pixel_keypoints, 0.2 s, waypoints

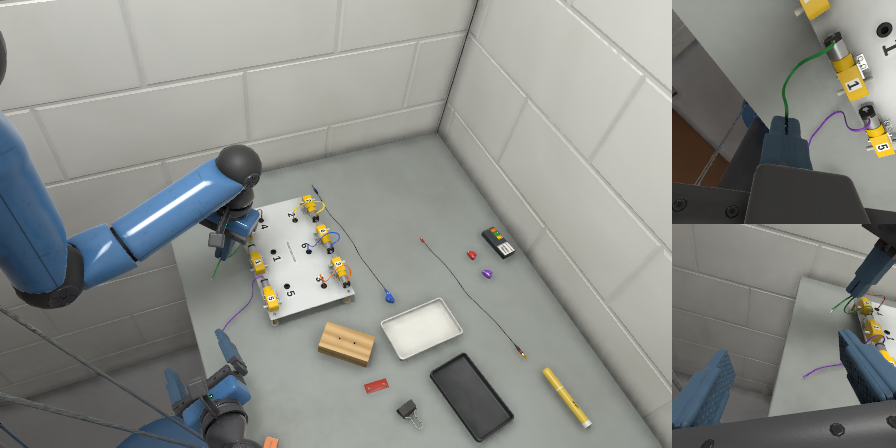R -233 225 895, -47 -50 73, 79 -61 8, 94. L -219 52 1033, -26 65 71, 91 42 -5, 1. Base. Camera 983, 8 -61 -79

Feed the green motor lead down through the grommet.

R384778500 L400472481397529492390525490 B500500500
